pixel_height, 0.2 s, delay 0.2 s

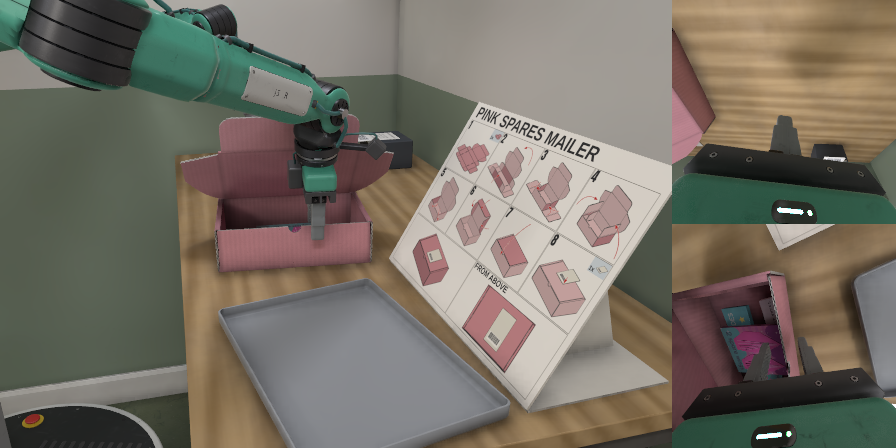R -35 359 929, -4 98 22, 15 22 -96, 41. L -186 264 1317, 32 95 2, -5 0 100, 0. Base. Camera 436, 0 36 93, 100 0 0

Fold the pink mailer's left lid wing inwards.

R315233058475500496460 L251119172 B500500500
